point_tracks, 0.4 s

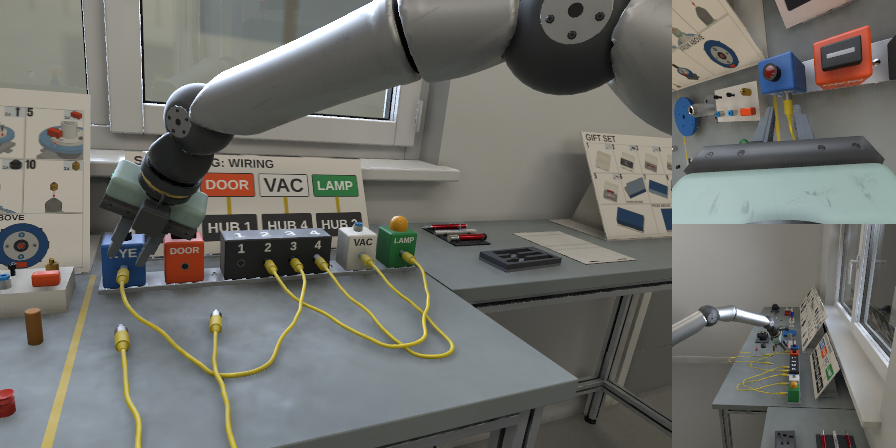R -275 37 592, -57 68 46, 81 37 45, 26. Camera 296, 9 -96 -27
0: (163.6, 186.0, 0.537)
1: (110.8, 244.5, 0.582)
2: (145.7, 256.3, 0.603)

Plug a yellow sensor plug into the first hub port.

0: (187.3, 189.8, 0.489)
1: (150.1, 261.0, 0.549)
2: (188.2, 267.1, 0.565)
